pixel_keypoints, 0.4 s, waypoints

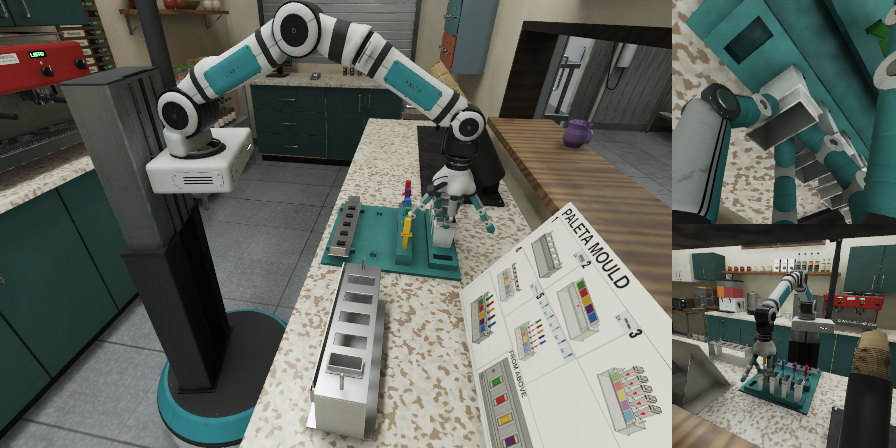R 288 -12 856, 0 84 54, 21 -53 82, 24, tips 0 -20 146, 102 -33 139, 10 16 147, -11 17 146, -103 -34 138. Base. Camera 561, 0 -84 -54

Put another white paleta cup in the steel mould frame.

R619416484610485492610478478t500510495i497501501m496491496r503491496l508502505 B500500500
